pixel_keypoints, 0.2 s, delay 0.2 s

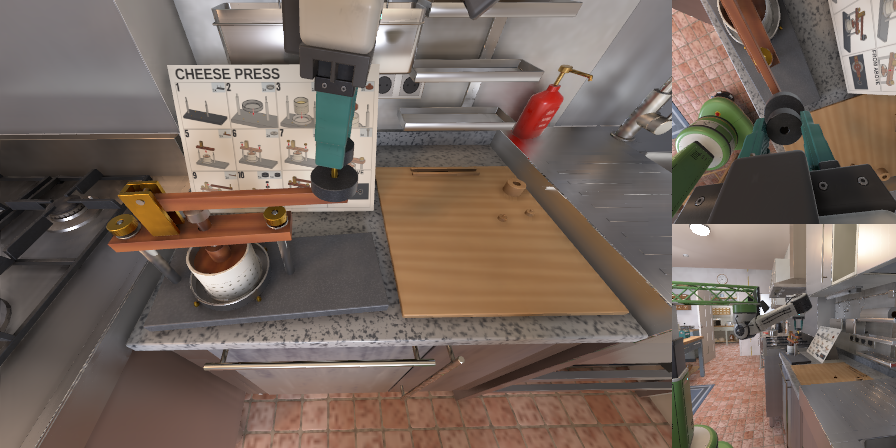R -2 -88 261, -9 66 75, 17 -73 66, 40. Base. Head -14 48. Camera 410, 0 -67 -74

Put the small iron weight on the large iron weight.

R511209596493424581501388547 B500500500
